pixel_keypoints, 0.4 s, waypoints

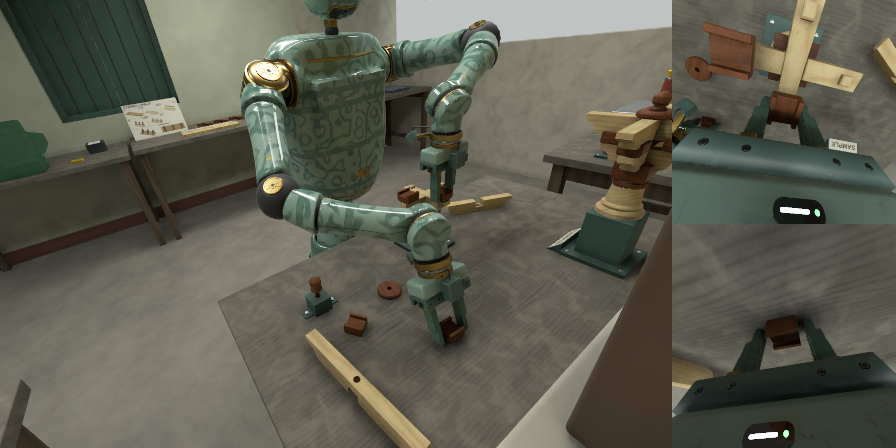R 221 204 590, 29 94 16, 86 -33 38, 54. L 261 -74 748, 12 86 50, 82 -36 44, 37. Base. Camera 510, -11 -86 -50

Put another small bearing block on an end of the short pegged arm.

R598571499606661512618649486 L606383502613447506593461497 B500500500
